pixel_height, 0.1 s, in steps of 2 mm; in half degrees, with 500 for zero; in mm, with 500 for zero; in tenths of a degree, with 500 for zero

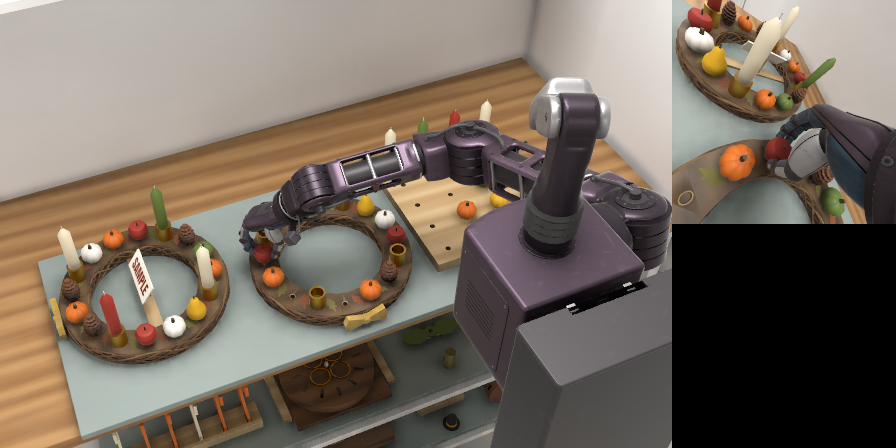R -142 1135 1030, 0 100 0, -93 0 37, 26, tips 13 20 104, 20 59 105, 5 59 105, -8 36 47, -18 35 42. Base. Camera 2074, -1 72 69, 100 1 0

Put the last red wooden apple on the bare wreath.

R263253465500500500485t501521494i499488497m500490497r500499501l500500500 B500500500
